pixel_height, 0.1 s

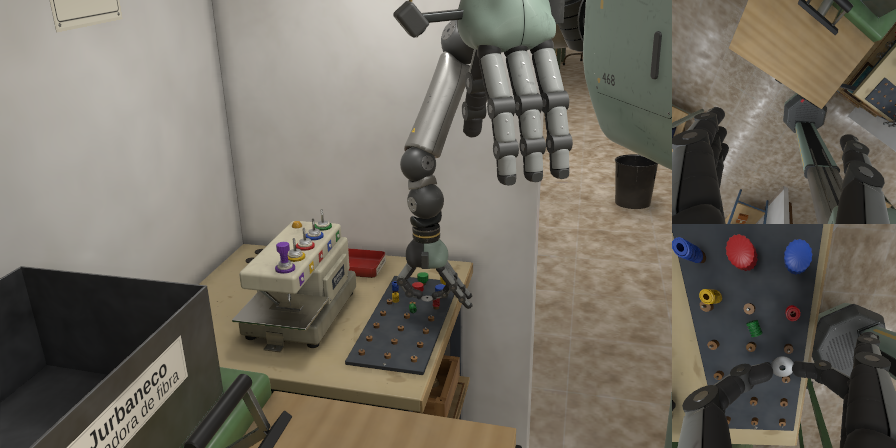R 154 750 1381, 0 100 0, 98 0 -19, 19, tips 0 -21 129, 23 88 141, 0 16 131, -23 89 140. L 139 179 624, 0 100 0, -16 0 99, 126, tips 0 76 145, 23 -74 147, 0 -74 147, -23 -74 147. Base. Camera 803, -3 37 93, 100 7 0

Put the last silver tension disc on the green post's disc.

R415279090500502500485t500503498i500505497m500495497r500502498 L499140624500500500500 B500500500
